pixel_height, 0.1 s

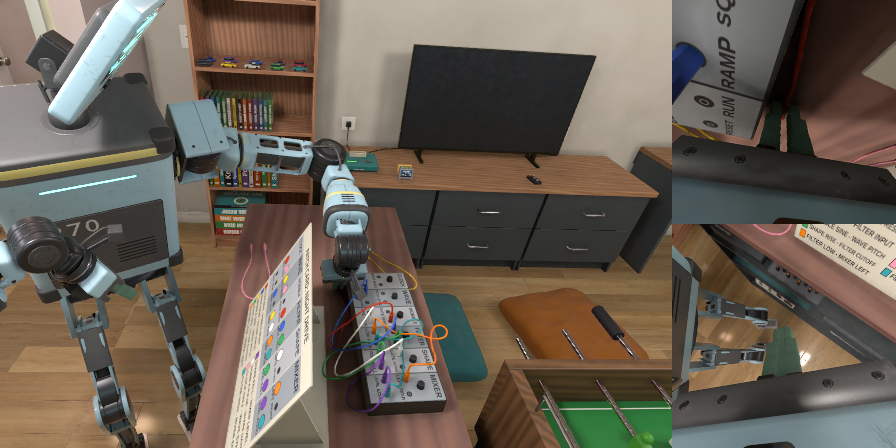R -376 596 610, 33 85 41, 77 0 -63, 0. L 56 766 852, -9 91 41, -98 0 -21, 9. Base. Camera 781, 4 55 83, 100 -7 0

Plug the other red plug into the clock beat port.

R128292185500500500501 L337281023499499500491 B500500500
